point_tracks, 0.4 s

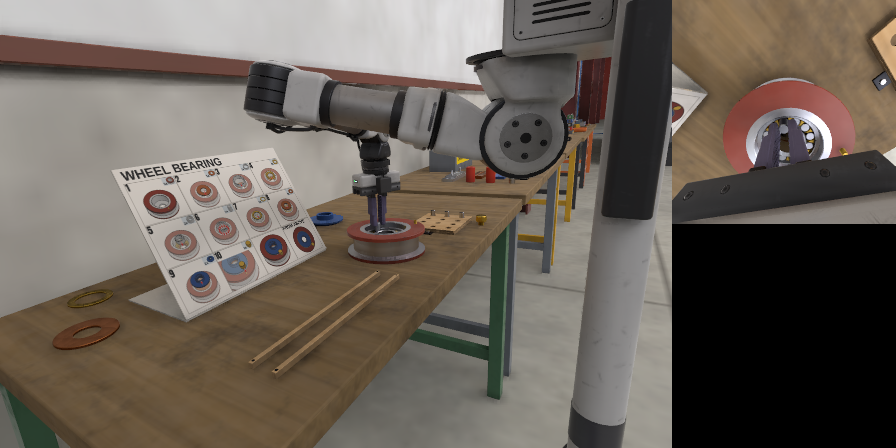R 106 -9 995, 7 96 27, 90 -17 40, 13. Base. Camera 324, -7 -96 -25
0: (374.9, 171.9, 0.963)
1: (371.2, 220.4, 0.989)
2: (382.3, 218.2, 1.002)
base: (0.000, 0.000, 0.000)

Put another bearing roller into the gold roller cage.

0: (375.1, 175.8, 0.965)
1: (371.9, 223.9, 0.992)
2: (382.0, 221.8, 1.004)
